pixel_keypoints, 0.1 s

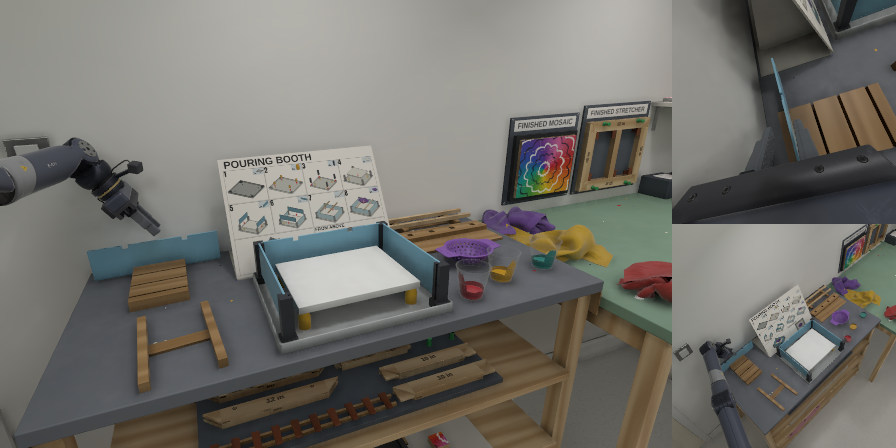R -447 8 988, 53 68 51, 38 35 -86, 30. Base. Camera 443, -4 -94 -34

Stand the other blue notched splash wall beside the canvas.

R280458500 B500500500
